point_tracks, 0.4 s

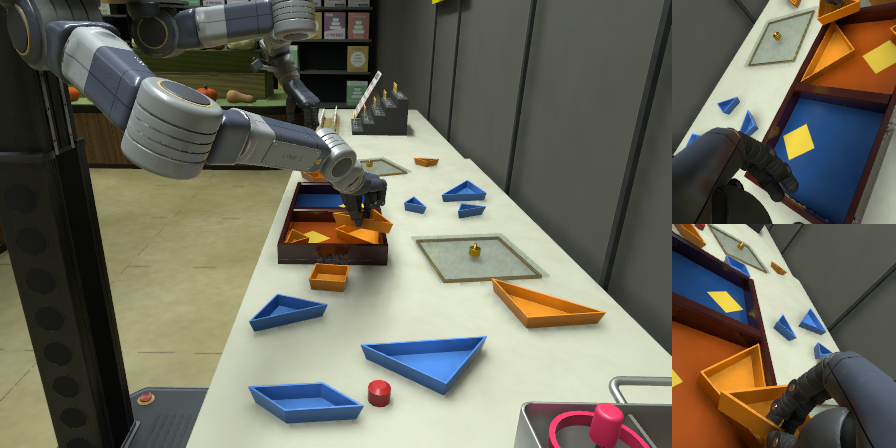R 50 -11 993, 11 81 57, 44 -56 71, 0, tips 15 40 123, 24 52 125, 7 52 125, -10 42 56, -22 42 51. L -100 -256 1338, -8 91 41, -81 -30 50, 25, tips 15 -27 124, 23 -66 126, 6 -67 125, -10 -40 66, -22 -39 59. Base. Camera 445, 1 -93 -36
0: (353.9, 166.5, 0.924)
1: (357.2, 220.5, 0.986)
2: (361.1, 215.1, 1.000)
3: (0.015, 0.040, 0.123)
4: (0.024, 0.052, 0.125)
5: (0.007, 0.052, 0.125)
6: (-0.010, 0.042, 0.056)
7: (-0.022, 0.042, 0.051)
10: (301.0, 86.5, 1.288)
11: (292.7, 129.2, 1.349)
12: (305.1, 132.5, 1.327)
13: (0.015, -0.027, 0.124)
14: (0.023, -0.066, 0.126)
15: (0.006, -0.067, 0.125)
16: (-0.010, -0.040, 0.066)
17: (-0.022, -0.039, 0.059)
base: (0.000, 0.000, 0.000)

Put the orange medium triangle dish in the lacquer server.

0: (340.1, 160.1, 0.969)
1: (339.3, 211.4, 1.034)
2: (339.3, 206.1, 1.050)
3: (0.021, 0.078, 0.101)
4: (0.019, 0.033, 0.116)
5: (0.004, 0.033, 0.113)
7: (-0.021, 0.041, 0.051)
10: (300.9, 86.6, 1.289)
11: (292.7, 129.3, 1.349)
12: (305.1, 132.5, 1.327)
13: (0.015, -0.027, 0.125)
17: (-0.021, -0.039, 0.060)
